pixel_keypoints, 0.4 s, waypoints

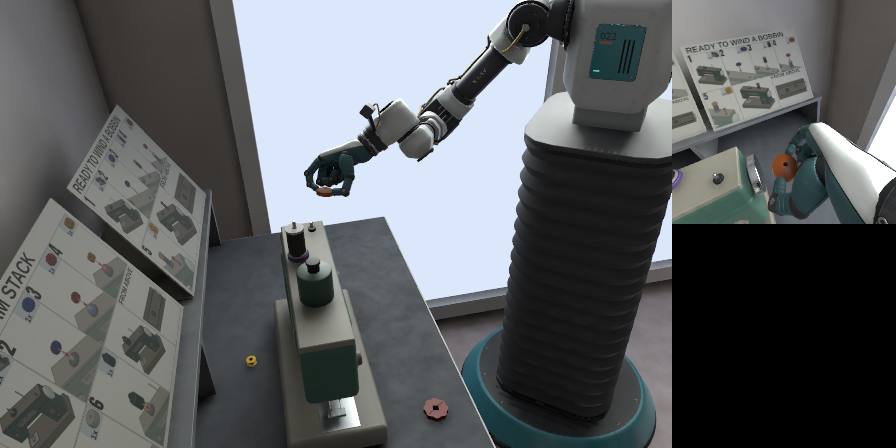R -26 -61 1141, -30 95 -11, -85 -22 47, 20, tips 17 22 106, 17 70 108, 6 45 63, -10 42 56, -22 42 51. Base. Camera 813, -8 -84 -53

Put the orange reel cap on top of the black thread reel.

R493363400481453408471449402t500511496i502488495m500500500r499500500l500500500 B500500500
